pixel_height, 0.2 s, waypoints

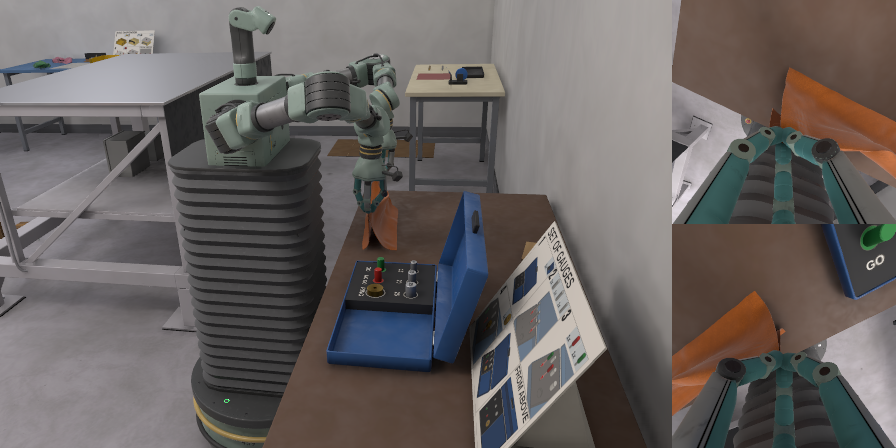R 65 603 1471, -5 100 1, -94 -5 -33, 0, tips 0 -9 146, 2 2 146, -8 5 146. L 118 601 1749, -6 100 1, 75 5 -66, 0, tips 0 4 148, 5 -4 149, -11 -7 148. Base. Camera 735, -2 40 92, 100 4 0

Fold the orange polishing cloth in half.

R343204139503500520510t500515491i481488485m520488487 L359170141504499519521t500480487i474516480m524515483
